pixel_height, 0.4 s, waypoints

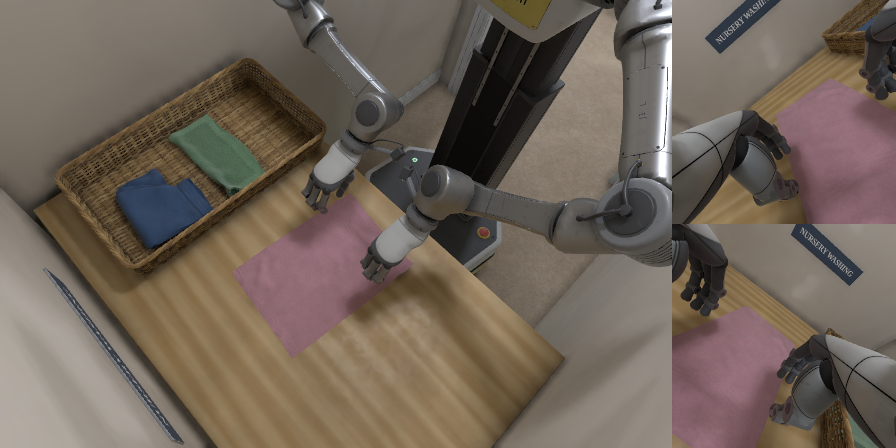R 44 991 572, -3 100 -2, -75 -4 -66, 39, tips 14 23 134, 25 78 136, 7 78 135, -11 79 131. L 152 991 424, 0 100 -1, 75 1 66, 39, tips 14 -23 134, 25 -78 135, 7 -78 135, -12 -78 131. Base. Camera 1089, 5 89 46, 100 -6 0

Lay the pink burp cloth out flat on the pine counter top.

R325204094500500500504t500498500i500502500m500502500r500502500 L374265095500501500504t500502500i500498500m500498500r500498500 B500500500
